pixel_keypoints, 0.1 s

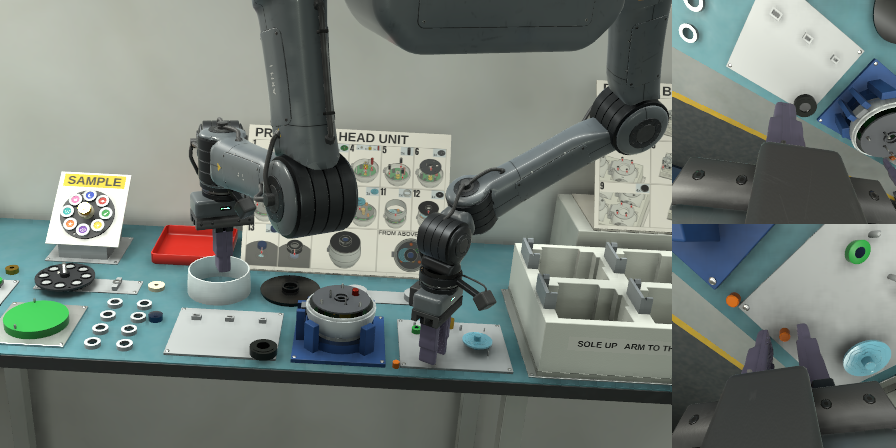R 164 213 1411, -4 92 40, 53 -32 79, 28. L -188 64 1394, -4 92 40, 93 -11 34, 0. Base. Camera 780, 4 -92 -40

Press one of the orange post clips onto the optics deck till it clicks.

R602600503589702503601684503 L386456500395554501380557500 B500500500
